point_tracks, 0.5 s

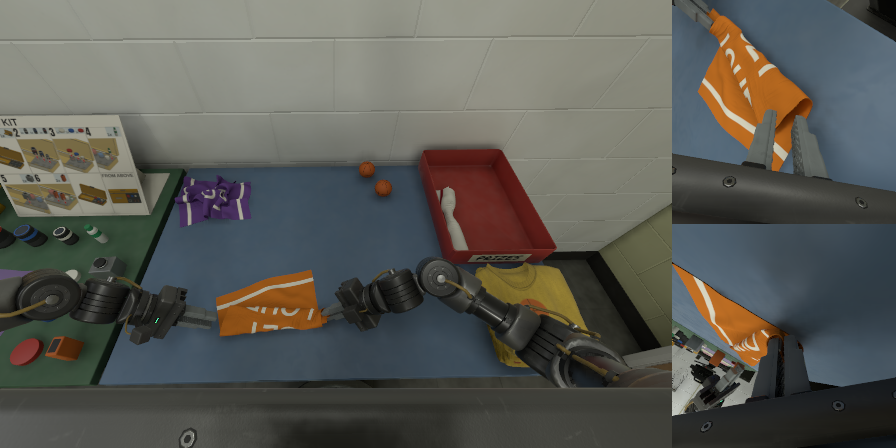R -18 223 680, -73 41 54, 55 83 12, 4. L -301 227 647, 73 38 57, -59 76 25, 17. Base. Head 0 54. Camera 1510, 0 -58 -81
0: (366.1, 300.5, 0.615)
1: (325.0, 309.2, 0.679)
2: (330.3, 316.7, 0.682)
10: (150.9, 308.9, 0.579)
11: (203.8, 324.3, 0.652)
12: (211.2, 313.7, 0.642)
base: (0.000, 0.000, 0.000)
head: (-0.001, 0.949)

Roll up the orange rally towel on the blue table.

0: (366.1, 300.3, 0.615)
1: (325.3, 309.4, 0.679)
2: (330.2, 316.4, 0.682)
10: (145.3, 308.0, 0.573)
11: (199.4, 322.8, 0.648)
12: (206.7, 313.7, 0.635)
head: (-0.002, 0.949)
